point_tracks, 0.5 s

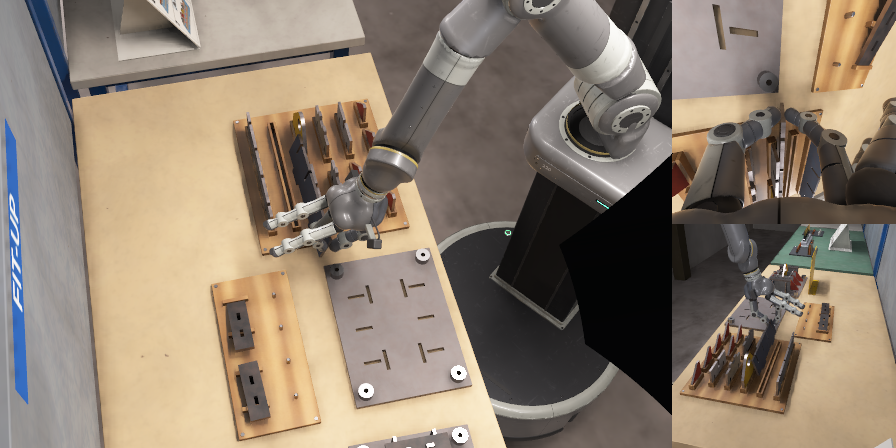R -12 37 1645, -41 56 72, -88 -4 -47, 4, tips 0 -16 176, 30 124 157, 0 11 179, -30 124 157. Base. Camera 1477, 3 -53 -85
0: (354.8, 206.9, 1.558)
1: (334.0, 242.2, 1.650)
2: (323.2, 241.8, 1.639)
3: (0.000, -0.016, 0.176)
4: (0.030, 0.124, 0.157)
5: (0.000, 0.011, 0.179)
6: (-0.030, 0.124, 0.157)
base: (0.000, 0.000, 0.000)

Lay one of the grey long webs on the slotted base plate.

0: (352.8, 200.9, 1.564)
1: (331.3, 236.3, 1.656)
2: (322.3, 236.0, 1.646)
3: (0.000, 0.003, 0.166)
4: (0.030, 0.112, 0.166)
5: (0.000, -0.021, 0.161)
6: (-0.030, 0.111, 0.168)
